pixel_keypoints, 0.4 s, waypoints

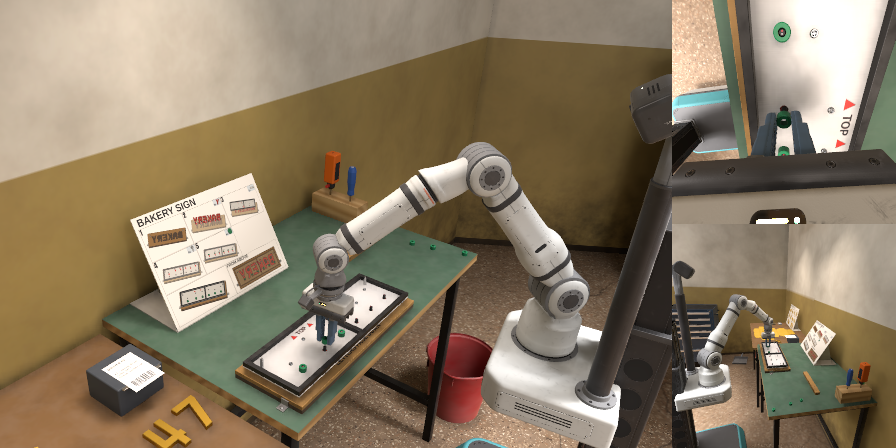R -24 264 1405, -5 89 45, -88 -26 41, 17. Base. Camera 1762, 6 -89 -45

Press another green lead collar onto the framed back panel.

R491606503494673503483667501 B500500500
